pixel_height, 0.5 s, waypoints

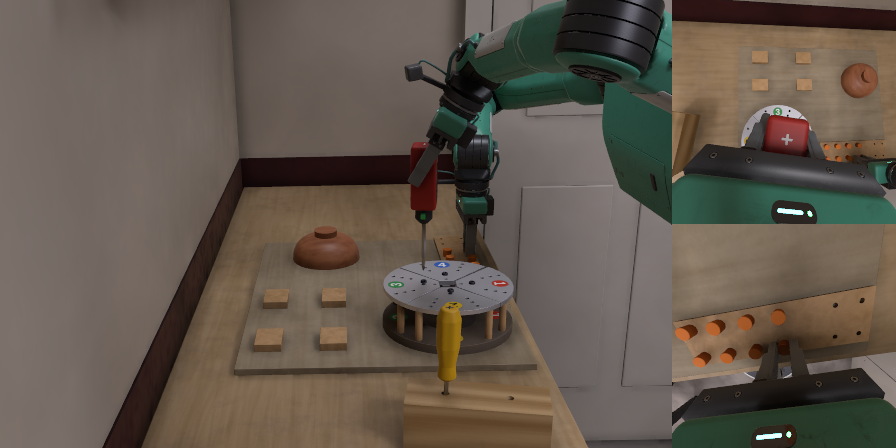R 266 599 1578, -1 100 -1, 0 1 100, 17. L 127 351 1276, -48 87 9, 18 0 98, 42. Base. Camera 635, -1 32 95, 100 2 0

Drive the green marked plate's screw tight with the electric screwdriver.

R468248037500500500483 L418182269500500500490 B500500500
